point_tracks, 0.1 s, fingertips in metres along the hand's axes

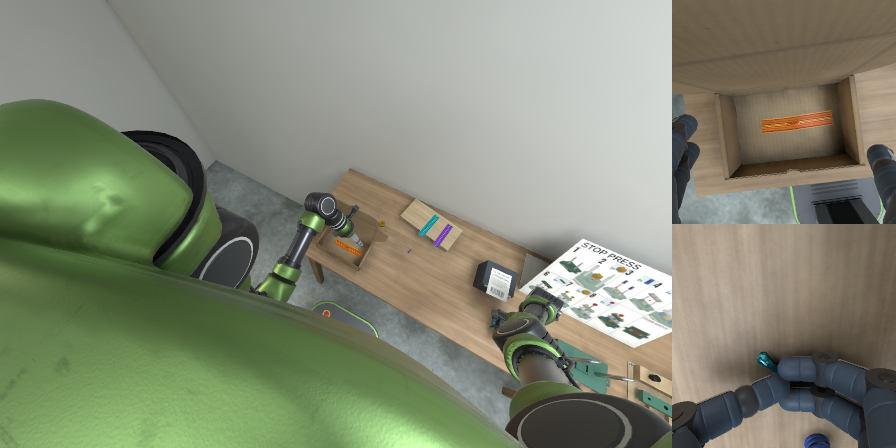R 632 406 891, 0 44 90, 45 -80 39, 0, tips 0 -5 127, 12 5 130, -12 3 129. L 39 28 863, 15 17 97, 73 65 -23, 126, tips 0 75 145, 12 -74 147, -12 -74 147. Base. Camera 981, 0 -44 -90
0: (515.7, 324.1, 0.783)
1: (493.4, 327.6, 0.887)
2: (494.3, 322.6, 0.895)
3 thumb: (0.000, -0.005, 0.127)
4 index: (0.012, 0.005, 0.130)
5 middle: (-0.012, 0.003, 0.129)
10: (341.3, 225.1, 0.746)
11: (359.3, 242.8, 0.847)
12: (331.4, 218.0, 0.880)
13 thumb: (0.000, 0.075, 0.145)
14 index: (0.012, -0.074, 0.147)
15 middle: (-0.012, -0.074, 0.147)
base: (0.000, 0.000, 0.000)

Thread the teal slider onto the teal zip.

0: (517.9, 323.8, 0.773)
1: (495.1, 327.4, 0.877)
2: (495.9, 322.4, 0.885)
3 thumb: (0.000, -0.004, 0.128)
4 index: (0.012, 0.002, 0.129)
5 middle: (-0.012, 0.002, 0.129)
10: (341.3, 225.1, 0.747)
11: (359.3, 242.8, 0.847)
12: (331.4, 217.9, 0.880)
14 index: (0.012, -0.074, 0.146)
15 middle: (-0.012, -0.074, 0.146)
